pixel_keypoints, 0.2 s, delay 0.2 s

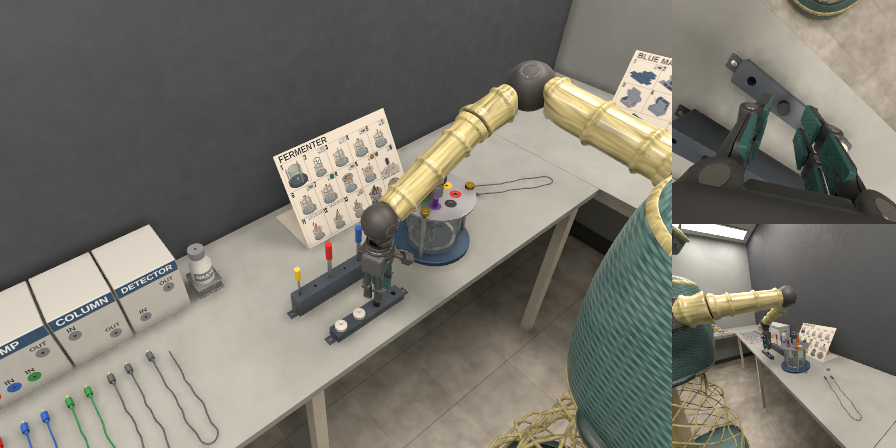R 107 165 1317, 3 73 68, -50 60 -62, 36. Base. Camera 1112, -3 -73 -68

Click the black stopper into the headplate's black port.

R540562524544596522534619523 B500500500
